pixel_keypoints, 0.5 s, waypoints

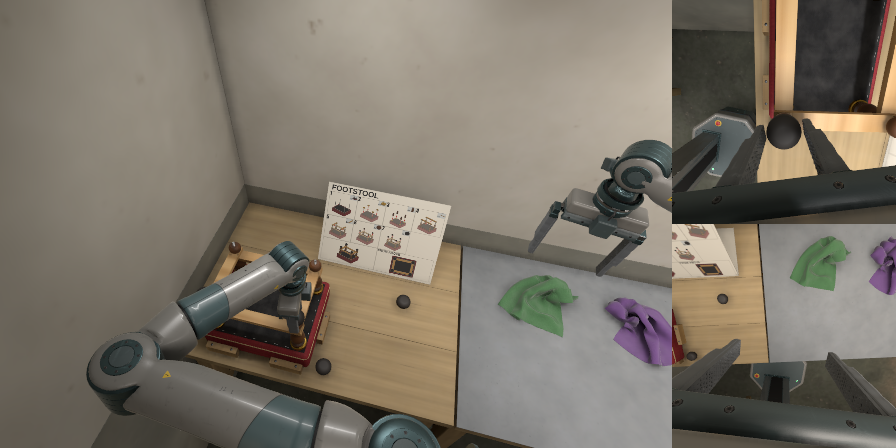R 500 72 819, -3 65 76, 91 34 -26, 128. L -106 247 997, -2 64 77, 7 -76 64, 56. Base. Camera 1176, 3 -64 -76

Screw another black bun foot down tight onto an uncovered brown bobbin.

R758495500 L456604500466626490451649511 B500500500
